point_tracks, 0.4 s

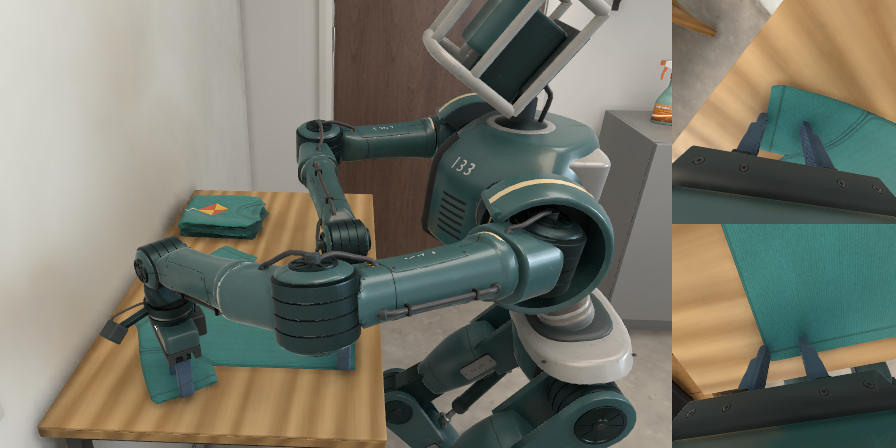R 14 211 891, 0 89 46, 5 -46 89, 41. L -241 238 839, -2 89 46, -50 -40 77, 45. Base. Camera 1373, 1 -89 -46
0: (343.8, 290.4, 0.836)
1: (342.7, 363.5, 0.864)
2: (343.8, 339.0, 0.918)
10: (170.5, 313.4, 0.784)
11: (174.2, 363.5, 0.864)
12: (186.1, 389.7, 0.814)
base: (0.000, 0.000, 0.000)

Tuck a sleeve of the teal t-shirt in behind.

0: (343.7, 293.5, 0.839)
1: (342.7, 366.3, 0.867)
2: (343.9, 341.7, 0.921)
10: (170.7, 315.5, 0.786)
11: (174.6, 365.4, 0.866)
12: (186.4, 391.5, 0.815)
